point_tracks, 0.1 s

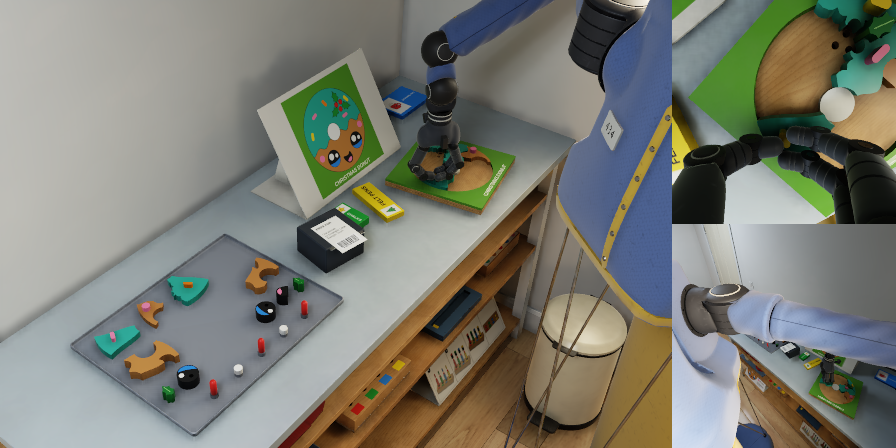R 260 -121 2129, 1 78 63, 97 -17 19, 0, tips 0 -12 160, 15 12 160, -15 4 158. Camera 1276, 1 -78 -63
0: (437.0, 138.2, 2.054)
1: (430.5, 177.3, 2.127)
2: (437.7, 176.1, 2.131)
3: (0.000, -0.012, 0.160)
4: (0.015, 0.012, 0.160)
5: (-0.015, 0.004, 0.158)

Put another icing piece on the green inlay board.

0: (437.5, 136.1, 2.050)
1: (430.9, 175.4, 2.124)
2: (438.2, 174.2, 2.127)
3: (0.000, -0.006, 0.156)
4: (0.015, 0.002, 0.156)
